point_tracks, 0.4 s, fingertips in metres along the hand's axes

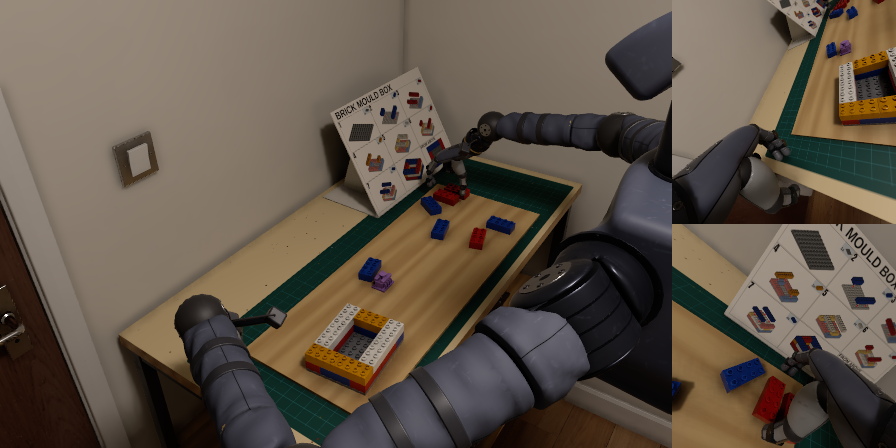R 298 -102 1595, 3 84 55, -77 -32 54, 80, tips 15 -1 124, 24 94 125, 6 94 126, -10 40 66, -21 39 60. L -176 238 1012, 4 83 55, 12 54 -83, 42, tips 15 -18 124, 23 -75 125, 7 -75 125, -10 -40 66, -21 -39 60. Camera 852, -4 -84 -55
0: (448.7, 144.8, 1.529)
1: (462.1, 190.6, 1.567)
2: (429.6, 179.9, 1.622)
3 thumb: (0.015, -0.001, 0.124)
4 index: (0.024, 0.094, 0.125)
5 middle: (0.006, 0.094, 0.126)
6 ring: (-0.010, 0.040, 0.066)
7 little: (-0.021, 0.039, 0.060)
10: (222.4, 309.1, 0.946)
11: (231.9, 375.6, 0.986)
12: (232.8, 348.9, 1.038)
13 thumb: (0.015, -0.018, 0.124)
14 index: (0.023, -0.075, 0.125)
15 middle: (0.007, -0.075, 0.125)
16 ring: (-0.010, -0.040, 0.066)
17 little: (-0.021, -0.039, 0.060)

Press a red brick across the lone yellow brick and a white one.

0: (448.5, 147.6, 1.532)
1: (460.9, 192.9, 1.572)
2: (430.4, 182.7, 1.624)
3 thumb: (0.015, 0.004, 0.124)
4 index: (0.024, 0.089, 0.125)
5 middle: (0.006, 0.090, 0.126)
10: (222.3, 309.2, 0.946)
11: (231.8, 375.8, 0.986)
12: (232.7, 349.1, 1.037)
15 middle: (0.007, -0.076, 0.124)
16 ring: (-0.010, -0.040, 0.065)
